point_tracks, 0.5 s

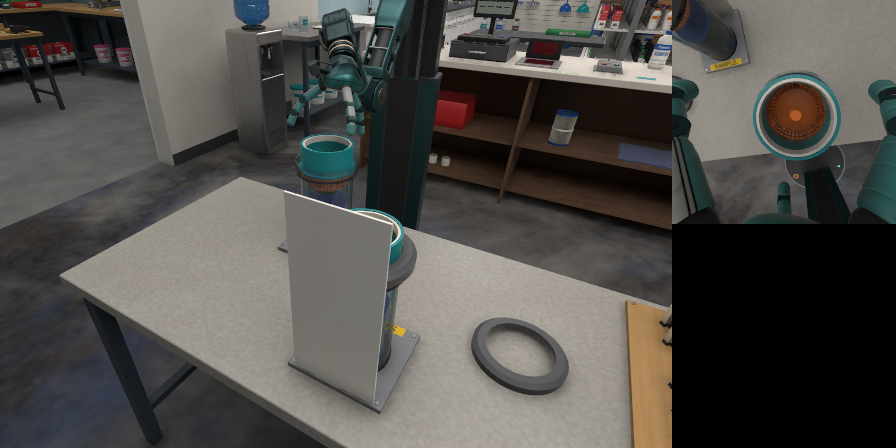R -5 -211 900, -14 96 25, -33 -28 90, 148, tips 0 -102 140, 88 51 141, -88 51 141. Base. Camera 620, 1 -84 -54
0: (340.4, 75.1, 0.870)
1: (345.7, 133.3, 0.824)
2: (321.7, 127.9, 0.975)
3: (0.000, -0.102, 0.140)
4: (0.088, 0.051, 0.141)
5: (-0.088, 0.051, 0.141)
base: (0.000, 0.000, 0.000)

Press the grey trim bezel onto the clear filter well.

0: (340.5, 74.8, 0.869)
1: (345.9, 133.0, 0.824)
2: (321.8, 127.6, 0.975)
4: (0.088, 0.052, 0.140)
base: (0.061, 0.003, 0.108)
